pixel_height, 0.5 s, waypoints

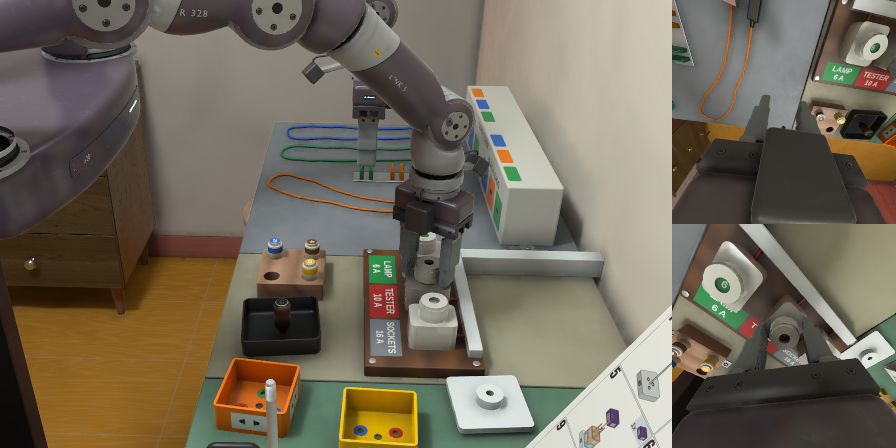R 133 545 841, 0 100 0, 80 0 -60, 49. L 54 463 1053, -1 100 -1, -4 -1 -100, 39. Base. Camera 620, 1 49 87, 100 -1 0

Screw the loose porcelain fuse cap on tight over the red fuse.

R428265078500419499500 L366151156
